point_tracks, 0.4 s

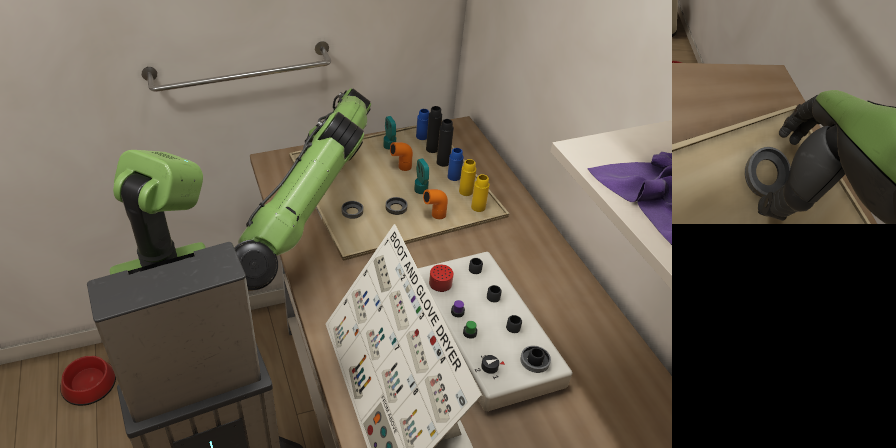R -33 -181 1910, 7 76 64, -80 -34 49, 72, tips 15 3 124, 24 90 125, 6 90 126, -10 40 66. Base. Camera 1187, -2 -75 -67
0: (319.5, 121.3, 1.833)
1: (336.2, 163.1, 1.888)
2: (310.3, 153.3, 1.933)
3: (0.015, 0.003, 0.124)
4: (0.024, 0.090, 0.125)
5: (0.006, 0.090, 0.126)
6: (-0.010, 0.040, 0.066)
base: (0.000, 0.000, 0.000)

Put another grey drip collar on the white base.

0: (320.1, 128.4, 1.849)
1: (333.7, 169.2, 1.906)
2: (313.6, 160.5, 1.945)
3: (0.015, 0.013, 0.124)
4: (0.024, 0.081, 0.125)
5: (0.006, 0.081, 0.126)
6: (-0.010, 0.041, 0.065)
